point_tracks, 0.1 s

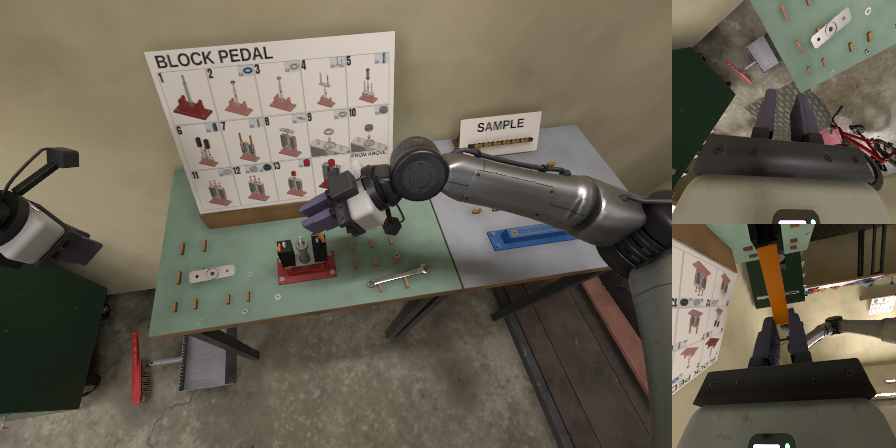R -36 -9 469, -85 39 35, 19 85 -49, 15. L -385 34 445, 9 37 93, 85 46 -27, 21. Base. Head -8 60. Camera 604, 0 -50 -87
0: (380.9, 183.9, 0.427)
1: (310.7, 207.9, 0.478)
2: (314.2, 226.7, 0.460)
10: (-16.5, 214.5, 0.334)
11: (87.2, 252.5, 0.440)
12: (70.3, 239.3, 0.451)
base: (0.000, 0.000, 0.000)
head: (-0.144, 1.049)

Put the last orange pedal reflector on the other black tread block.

0: (382.5, 184.9, 0.430)
1: (311.6, 208.9, 0.477)
2: (314.7, 225.8, 0.462)
10: (-16.1, 214.7, 0.334)
11: (87.5, 252.6, 0.440)
12: (70.6, 239.4, 0.451)
